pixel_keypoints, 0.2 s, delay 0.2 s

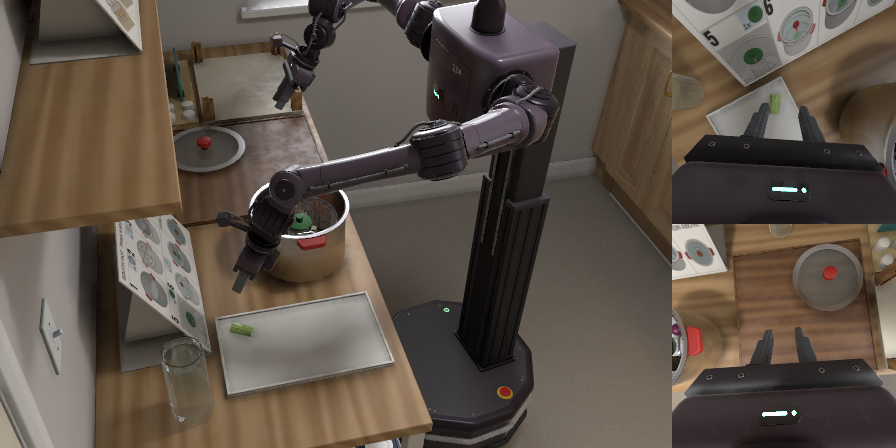R -151 -327 1968, -53 72 45, -21 -63 75, 31. L -198 117 1584, -37 63 68, 31 -61 73, 43. Base. Camera 1263, 1 -77 -64

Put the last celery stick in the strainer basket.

R465260500 L425575523412608521401638521 B500500500
